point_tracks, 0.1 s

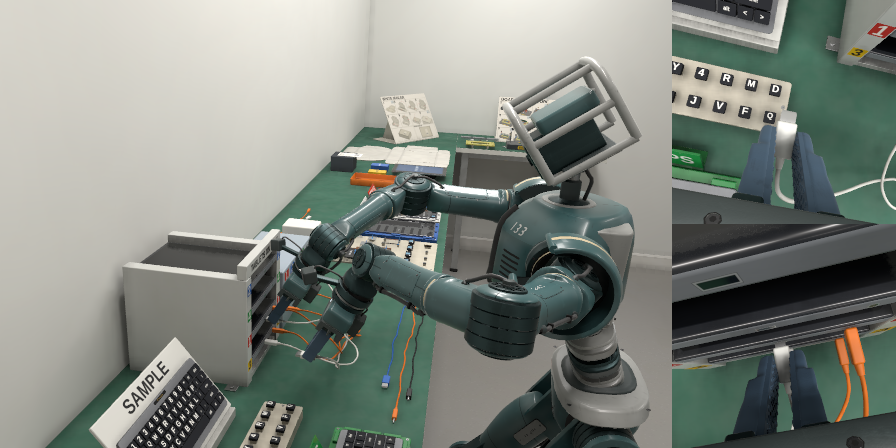R -129 195 1346, -54 76 36, 19 -30 93, 11. L -44 228 1136, -52 77 36, 20 -30 93, 15. Base. Camera 1544, 4 -95 -31
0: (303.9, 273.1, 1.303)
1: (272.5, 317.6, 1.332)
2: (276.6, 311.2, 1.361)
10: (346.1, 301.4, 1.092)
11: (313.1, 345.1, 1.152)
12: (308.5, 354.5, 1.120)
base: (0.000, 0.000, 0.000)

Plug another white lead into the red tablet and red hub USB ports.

0: (297.4, 272.8, 1.307)
1: (266.2, 315.4, 1.340)
2: (268.9, 311.4, 1.359)
10: (345.2, 301.8, 1.093)
11: (311.5, 347.4, 1.146)
12: (308.8, 352.9, 1.127)
